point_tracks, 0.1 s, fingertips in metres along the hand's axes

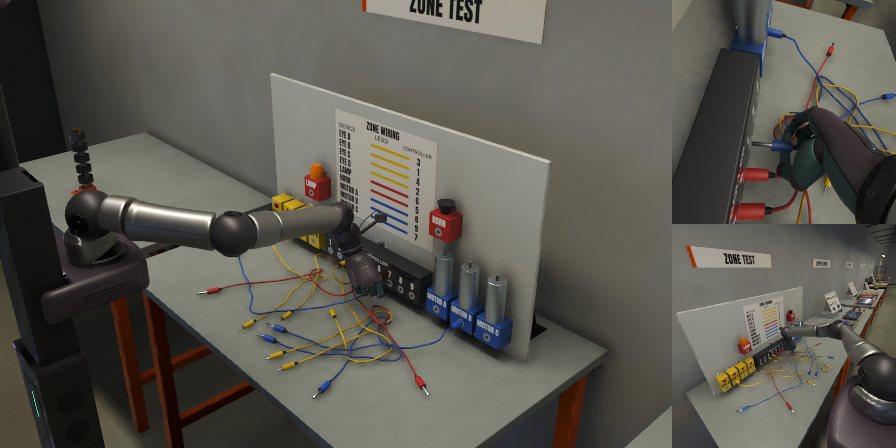R 104 181 1924, 20 63 75, 36 66 -66, 2, tips 13 34 106, 20 58 108, 6 45 62, -10 44 55, -23 42 51. Base. Camera 1077, -2 -89 -45
0: (366.2, 264.0, 1.834)
1: (372.1, 287.3, 1.931)
2: (375.4, 293.4, 1.916)
3 thumb: (0.013, 0.034, 0.106)
4 index: (0.020, 0.058, 0.108)
5 middle: (0.006, 0.045, 0.062)
6 ring: (-0.010, 0.044, 0.055)
7 little: (-0.023, 0.042, 0.051)
base: (0.000, 0.000, 0.000)

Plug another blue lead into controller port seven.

0: (367.8, 263.4, 1.837)
1: (373.8, 287.0, 1.933)
2: (376.8, 292.4, 1.920)
3 thumb: (0.017, 0.043, 0.102)
4 index: (0.021, 0.046, 0.102)
6 ring: (-0.010, 0.044, 0.056)
7 little: (-0.022, 0.042, 0.051)
